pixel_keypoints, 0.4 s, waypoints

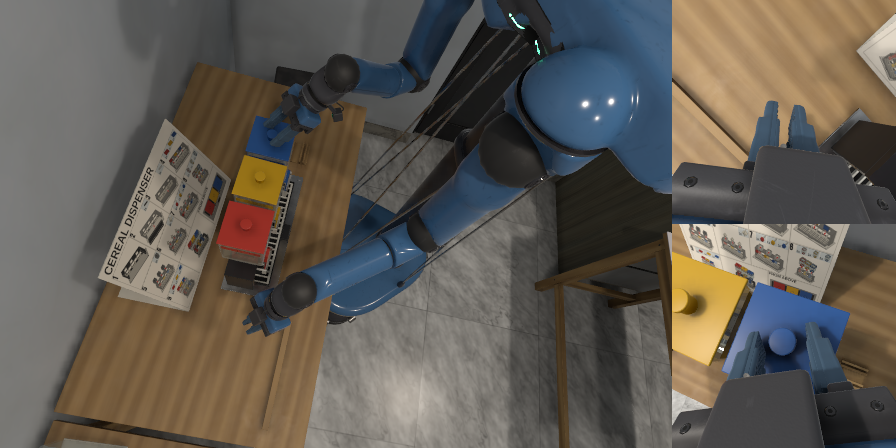R -148 -218 960, -72 43 54, -33 -90 28, 42. L -209 250 991, -59 49 64, -44 -86 25, 14. Base. Camera 1179, 18 -35 -92

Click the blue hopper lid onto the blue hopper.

R479309485447373486439337488 L439624500 B500500500
